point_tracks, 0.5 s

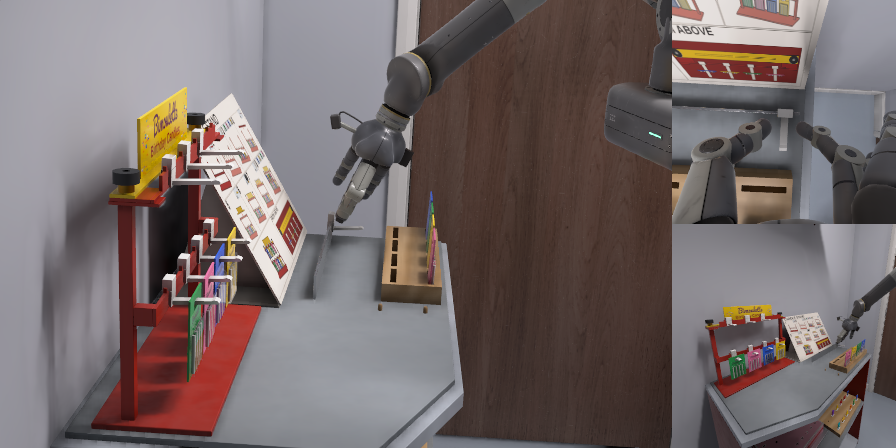R 18 -32 1952, -45 85 26, 6 -26 96, 33, tips 0 -29 176, 30 125 157, 0 27 178, -30 125 157. Base. Camera 564, 4 -96 -27
0: (374.1, 150.2, 1.921)
1: (343.6, 209.4, 1.926)
2: (345.1, 202.7, 1.977)
3: (0.000, -0.029, 0.176)
4: (0.030, 0.125, 0.157)
5: (0.000, 0.027, 0.178)
6: (-0.030, 0.125, 0.157)
base: (0.000, 0.000, 0.000)

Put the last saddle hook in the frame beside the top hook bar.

0: (373.2, 151.3, 1.922)
1: (342.7, 210.3, 1.929)
2: (344.3, 203.4, 1.979)
4: (0.030, 0.125, 0.156)
